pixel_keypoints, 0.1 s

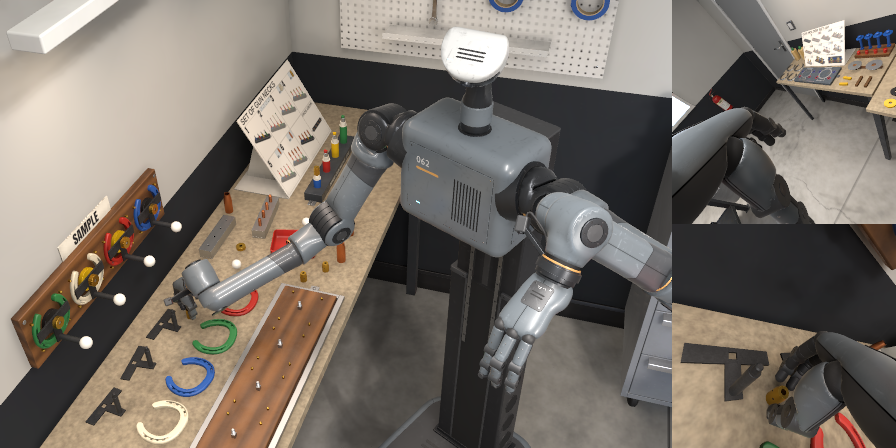R -389 226 2024, 3 77 63, -52 -53 67, 28, tips 17 24 123, 26 69 124, 6 69 125, -13 40 66. L 270 195 1162, 3 78 63, 69 -47 55, 96, tips 17 13 122, 29 -106 123, 6 -107 125, -18 -107 121. Base. Camera 2318, -3 -78 -63

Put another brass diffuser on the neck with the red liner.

R346579502357635503351622500t500504500i500497500m500495500r500500500 L684605500
